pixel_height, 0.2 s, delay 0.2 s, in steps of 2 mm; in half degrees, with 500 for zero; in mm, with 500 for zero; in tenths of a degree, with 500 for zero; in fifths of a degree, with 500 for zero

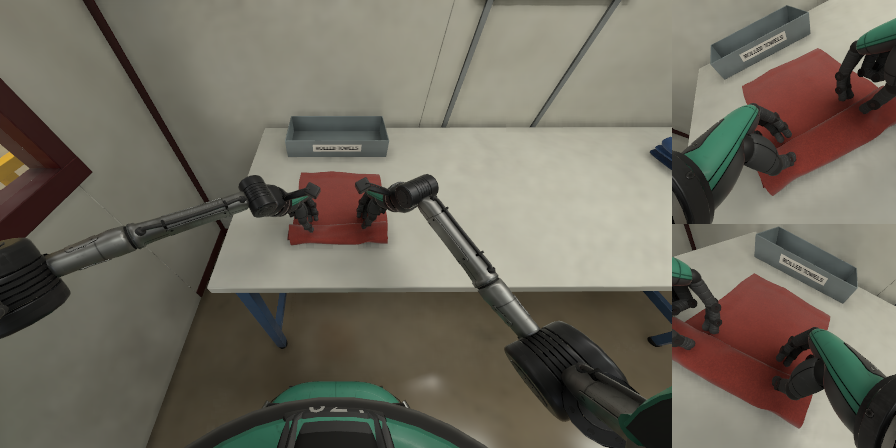R 77 502 432, -30 95 -8, -7 6 100, 23, tips 15 28 124, 24 66 125, 6 65 125, -10 40 66, -21 39 59. L -67 501 419, 30 95 -7, -8 -5 -100, 23, tips 15 -28 125, 24 -66 125, 6 -66 125, -10 -40 66, -21 -39 59. Base. Head 0 46. Camera 1340, 0 77 64, 100 0 0

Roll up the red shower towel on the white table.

R363220418500500500501t500500500i500500500m500500500r500500500l500500500 L311222418500501499501t500500500i500500500m500500500r500500500l501500499
